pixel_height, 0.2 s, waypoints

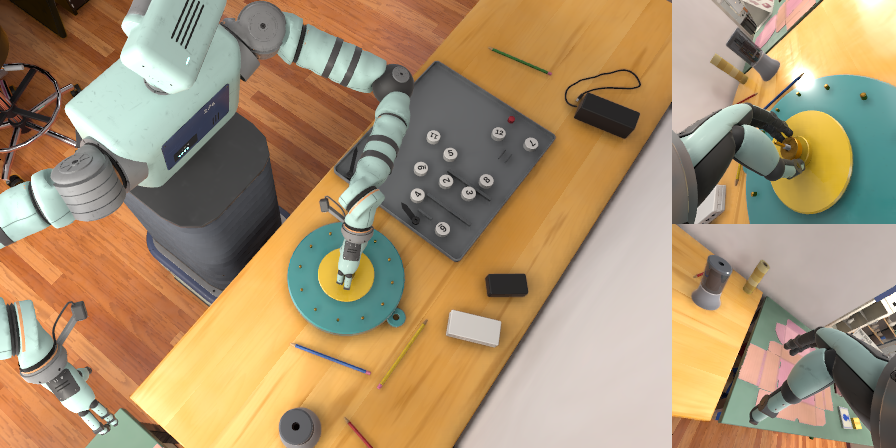R -387 936 83, 1 100 0, 54 0 -84, 81, tips 13 -10 103, 18 89 104, 3 90 105. L 31 1140 369, 1 100 1, 16 -1 99, 33, tips 13 -17 104, 21 -62 106, 5 -62 105. Base. Camera 1198, 1 92 39, 100 -1 0

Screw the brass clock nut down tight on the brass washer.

R098396262 L346270059499447500501t500500500i500500500m500500500 B500500500
